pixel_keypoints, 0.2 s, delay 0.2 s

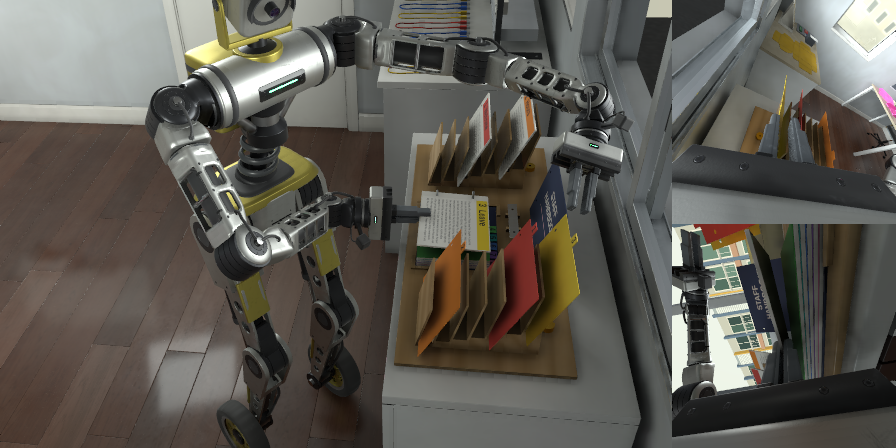R 192 -20 1557, 100 3 -3, -1 83 56, 3. L 422 -34 1252, -26 90 -35, -95 -30 -6, 14. Base. Camera 1894, -5 -78 -62

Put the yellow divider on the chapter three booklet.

R532483501588482502587491499 L744410521721489519737501522 B500500500
